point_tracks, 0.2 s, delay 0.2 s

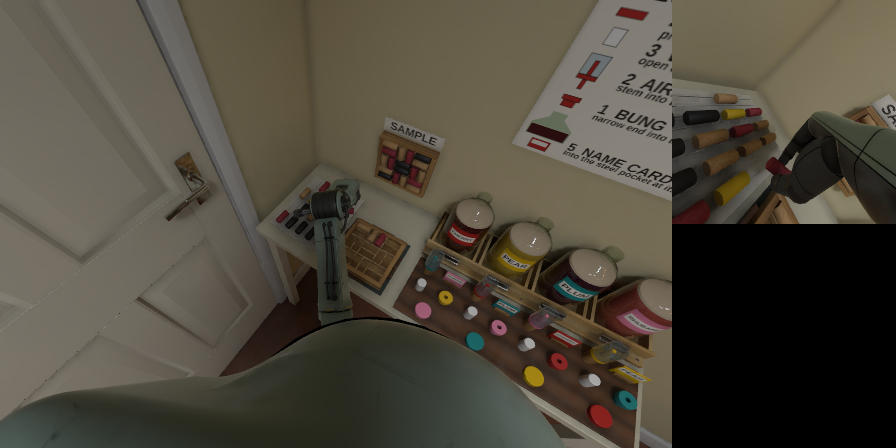R 33 -49 924, 23 45 86, 14 -89 43, 8, tips 20 37 149, 21 74 150, 9 54 76, -14 52 67. Base. Head 21 55. Camera 802, 0 -57 -82
0: (337.0, 186.7, 0.821)
1: (344.9, 211.5, 0.918)
2: (346.0, 203.9, 0.930)
3: (0.020, 0.037, 0.149)
4: (0.021, 0.074, 0.150)
5: (0.009, 0.054, 0.076)
6: (-0.014, 0.052, 0.067)
base: (0.000, 0.000, 0.000)
head: (0.372, 0.959)

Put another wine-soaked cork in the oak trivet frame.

0: (348.9, 202.4, 0.797)
1: (356.2, 225.3, 0.896)
2: (359.1, 219.9, 0.902)
3: (0.021, 0.045, 0.147)
4: (0.022, 0.066, 0.148)
5: (0.008, 0.054, 0.077)
